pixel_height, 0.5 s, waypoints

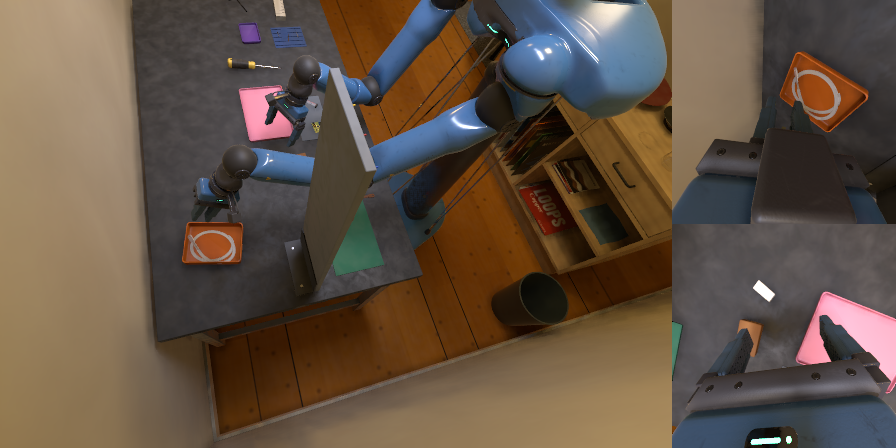R -46 874 707, -31 93 -22, -71 -7 70, 94. L -227 830 376, -50 84 -22, 82 54 19, 24. Camera 978, 14 90 41, 99 -15 0

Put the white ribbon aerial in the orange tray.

R279131104 L200212163500500500500
